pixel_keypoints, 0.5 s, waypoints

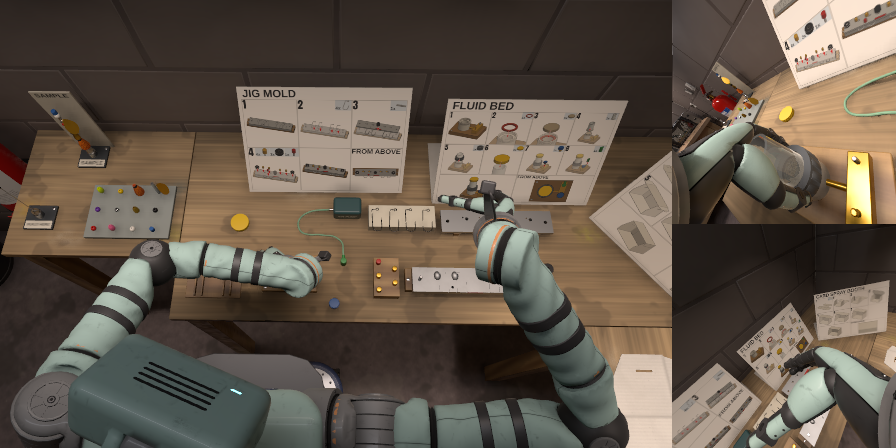R 217 -46 782, -49 -35 80, 87 -14 47, 81, tips 13 -10 103, 18 89 104, 3 90 105. L -138 103 1160, 0 37 93, 76 60 -24, 52, tips 12 -6 105, 21 -71 105, 4 -71 105. Base. Camera 1187, 0 -38 -93

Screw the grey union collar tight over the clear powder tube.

R687494500 L437537499456575499431547500t500503500i500497500m500497500 B500500500
